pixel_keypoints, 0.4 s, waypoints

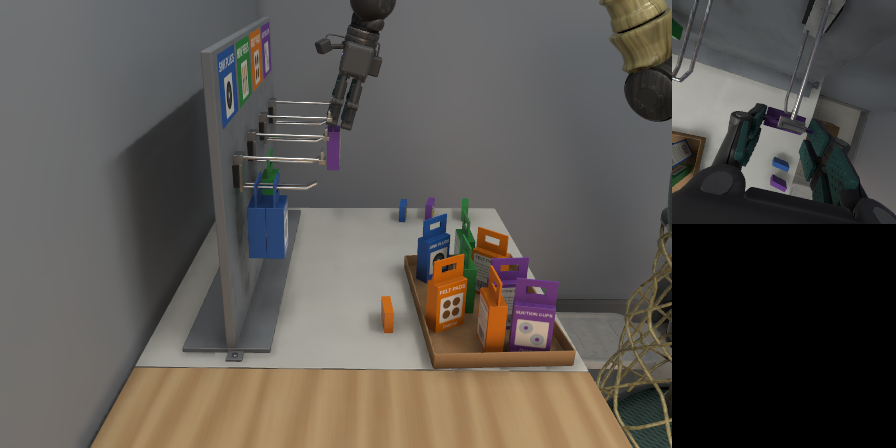R 9 -220 1246, -26 88 40, 1 -41 91, 55. Camera 522, -1 -92 -38

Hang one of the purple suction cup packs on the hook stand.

R500254502483347504485335500
